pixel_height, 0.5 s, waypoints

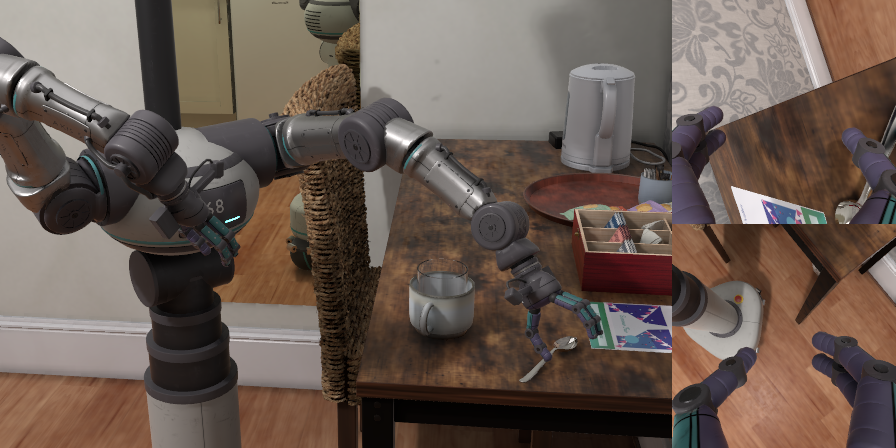R -152 411 1007, 37 86 34, 74 -6 -67, 32, tips 0 -22 97, 8 22 96, -8 22 97. L 283 542 1004, 46 74 -49, -58 67 47, 68, tips 0 40 94, 8 -40 95, -8 -39 95. Camera 600, -1 35 94, 100 2 0

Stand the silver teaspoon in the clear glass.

R215250190500500500501m500500500 L565358034503502500500t500500500i500500500m500500500
